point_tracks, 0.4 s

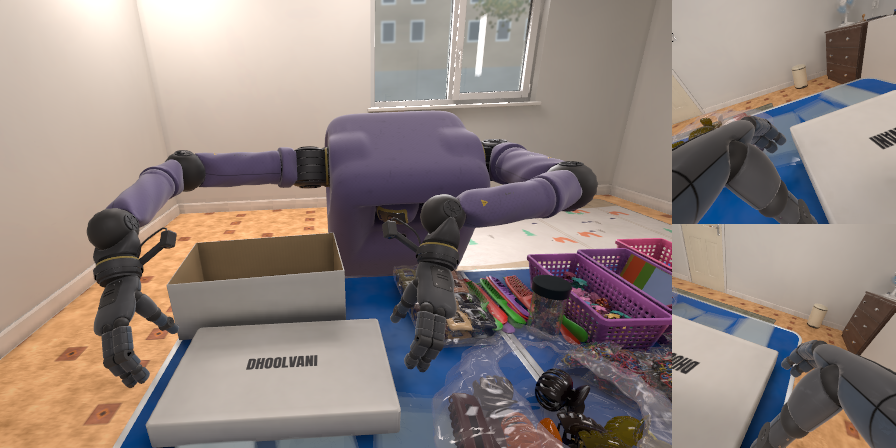R -270 186 515, 45 84 29, -6 35 -93, 83, tips 17 -11 104, 26 92 107, 7 92 107. L 107 170 524, -38 88 27, -13 -34 93, 83, tips 17 11 104, 26 -92 107, 7 -92 107. Camera 409, -4 -94 -34
0: (101.6, 284.3, 0.480)
1: (171.0, 326.1, 0.563)
2: (133.1, 374.2, 0.467)
3: (0.017, -0.011, 0.104)
4: (0.026, 0.092, 0.107)
5: (0.007, 0.092, 0.107)
10: (442.3, 268.1, 0.491)
11: (395.4, 315.1, 0.572)
12: (417.2, 359.1, 0.476)
13: (0.017, 0.011, 0.104)
14: (0.026, -0.092, 0.107)
15: (0.007, -0.092, 0.107)

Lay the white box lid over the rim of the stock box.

0: (104.5, 291.6, 0.481)
1: (173.3, 332.3, 0.564)
2: (136.0, 381.5, 0.468)
3: (0.017, -0.010, 0.105)
4: (0.026, 0.091, 0.107)
5: (0.007, 0.091, 0.107)
10: (441.7, 275.9, 0.493)
11: (394.4, 321.3, 0.574)
12: (416.5, 366.6, 0.479)
